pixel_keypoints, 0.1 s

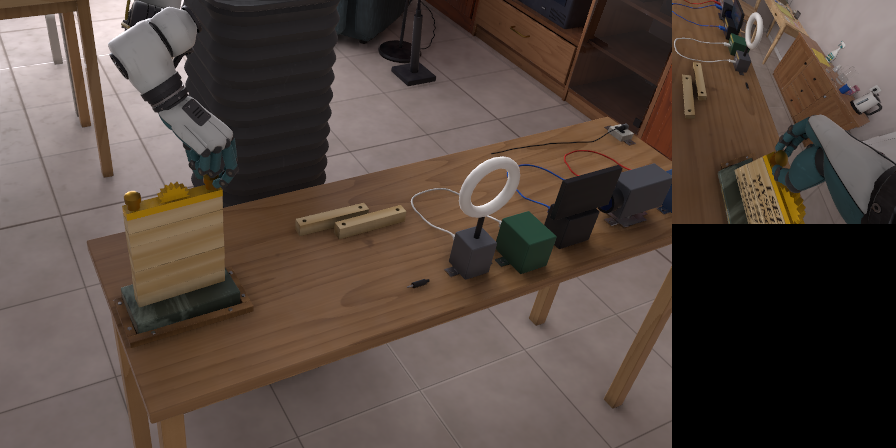R -204 -80 1174, -9 77 63, 93 28 -22, 19, tips 14 30 124, 24 63 125, 6 64 125, -10 40 63, -21 39 57. Base. Camera 968, 8 -77 -63

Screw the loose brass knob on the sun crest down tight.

R374330500371420502379430498t502511497i499492498m500494498r500500498l500501498 B500500500
